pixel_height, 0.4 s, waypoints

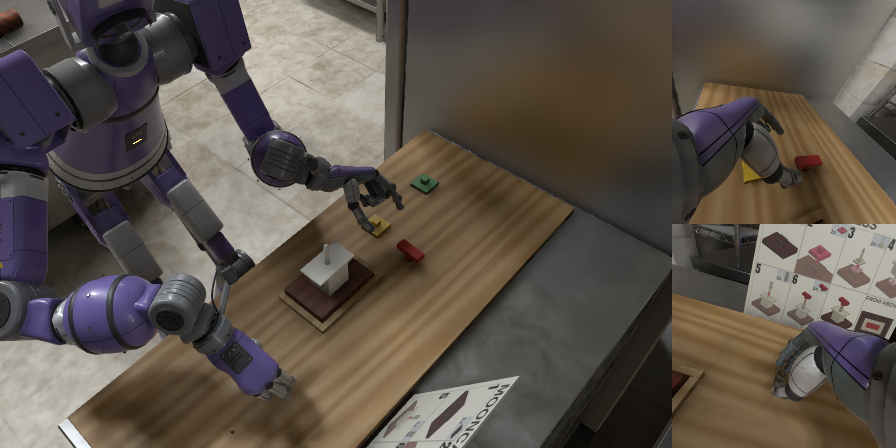R -137 922 481, 26 94 23, 65 0 -76, 23, tips 15 24 125, 24 64 126, 6 61 126, -10 40 66. L 52 889 800, 54 62 -57, -73 0 -68, 43, tips 15 -7 124, 15 -87 125, 7 -43 74, -10 -40 66. Base. Camera 973, -3 75 66, 100 5 0

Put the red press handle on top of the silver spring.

R279375049500500500483t500509500i500490500m500490500r500500500 L383214085t500500500i500500500m500500500r500500500 B500500500
